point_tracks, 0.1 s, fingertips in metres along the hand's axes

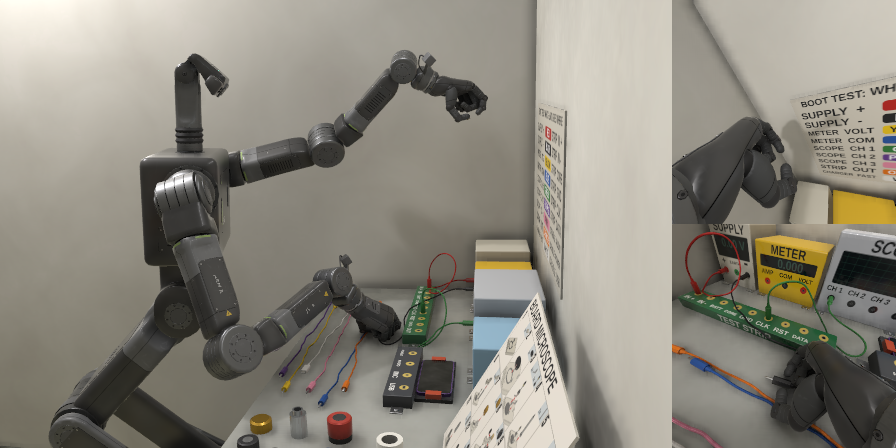R 107 275 1530, 5 75 66, 99 4 -12, 9, tips 17 29 106, 18 63 107, 7 43 74, -10 40 66, -22 39 59. L 350 -267 1553, 44 90 1, -87 43 -23, 8, tips 18 -30 106, 18 -64 108, 6 -43 74, -10 -40 66, -22 -39 59. Base. Camera 1339, -5 -98 -21
0: (377.6, 301.0, 1.451)
1: (371.9, 332.6, 1.532)
2: (383.7, 333.3, 1.529)
3 thumb: (0.017, 0.029, 0.106)
4 index: (0.018, 0.063, 0.107)
5 middle: (0.007, 0.043, 0.074)
6 ring: (-0.010, 0.040, 0.066)
7 little: (-0.022, 0.039, 0.059)
10: (452.4, 75.1, 1.552)
11: (468.6, 119.9, 1.550)
12: (477.8, 115.6, 1.557)
13 thumb: (0.018, -0.030, 0.106)
14 index: (0.018, -0.064, 0.108)
15 middle: (0.006, -0.043, 0.074)
16 ring: (-0.010, -0.040, 0.066)
17 little: (-0.022, -0.039, 0.059)
base: (0.000, 0.000, 0.000)

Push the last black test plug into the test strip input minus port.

0: (377.7, 302.3, 1.451)
1: (372.3, 333.9, 1.532)
2: (383.3, 334.6, 1.529)
3 thumb: (0.018, 0.032, 0.105)
4 index: (0.018, 0.061, 0.107)
5 middle: (0.006, 0.043, 0.073)
6 ring: (-0.010, 0.041, 0.066)
7 little: (-0.021, 0.039, 0.060)
10: (452.3, 75.2, 1.552)
11: (468.5, 120.0, 1.550)
12: (477.8, 115.6, 1.557)
15 middle: (0.007, -0.043, 0.075)
16 ring: (-0.010, -0.041, 0.065)
17 little: (-0.021, -0.039, 0.059)
